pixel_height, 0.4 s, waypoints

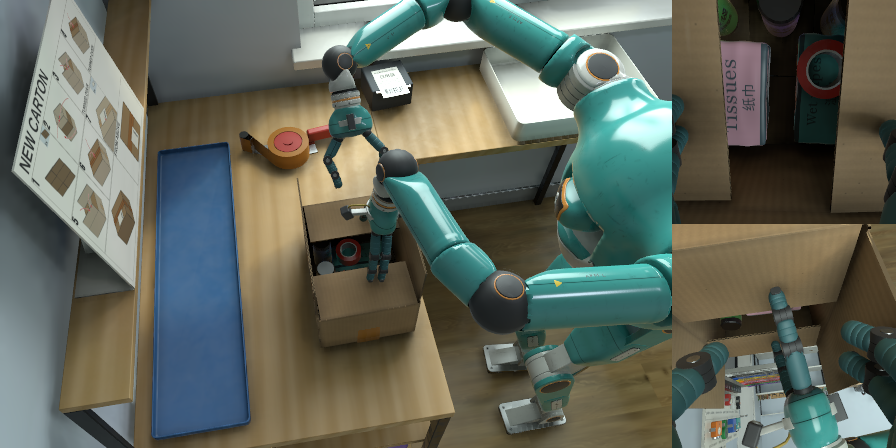R 32 925 787, 17 72 -67, 98 -9 15, 76, tips 0 -47 146, 12 46 147, -12 46 147. L 52 998 664, -18 98 -2, -14 0 99, 126, tips 0 76 146, 12 -74 147, -12 -75 146. Base. Camera 1144, -2 81 58, 100 2 0

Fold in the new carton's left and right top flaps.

R358176219500500500499t500500500i500500500m500500500 L369245142500500500492t500500499i500500500m500508503 B500500500
